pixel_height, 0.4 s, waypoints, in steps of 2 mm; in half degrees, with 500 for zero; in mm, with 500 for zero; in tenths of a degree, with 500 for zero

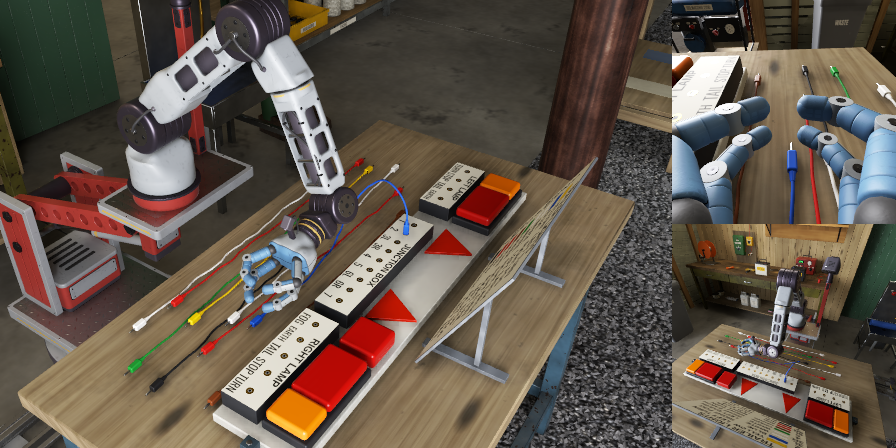R -137 881 966, -55 26 -79, -82 0 57, 19, tips 18 -18 131, 18 18 131, -18 20 146, -18 -20 147. Base. Camera 1807, 1 60 80, 100 -1 0

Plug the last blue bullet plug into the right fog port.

R257297457500502500499t500500500i500500500m500500500r500500500 B500500500
